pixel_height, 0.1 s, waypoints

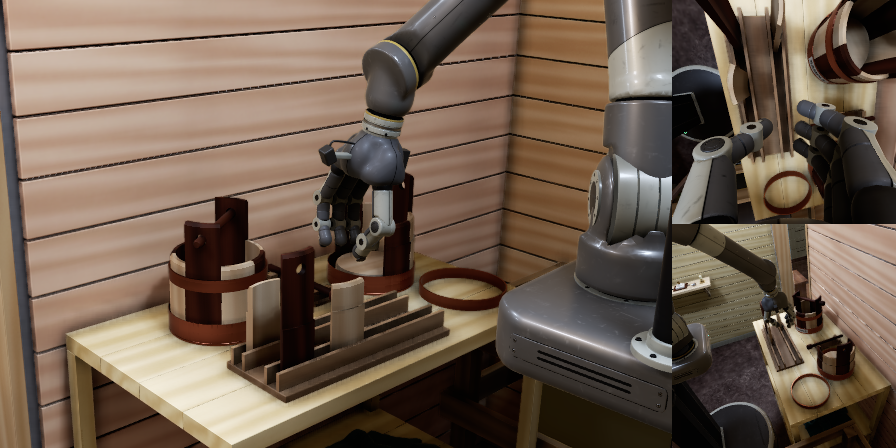R 36 458 1322, -21 98 1, -56 -13 82, 29, tips 0 -27 175, 30 25 178, 0 25 178, -30 25 178. Base. Camera 630, 1 31 95, 100 -2 0

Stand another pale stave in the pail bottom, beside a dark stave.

R350249173494500505501t500499500m500500500 B501500500
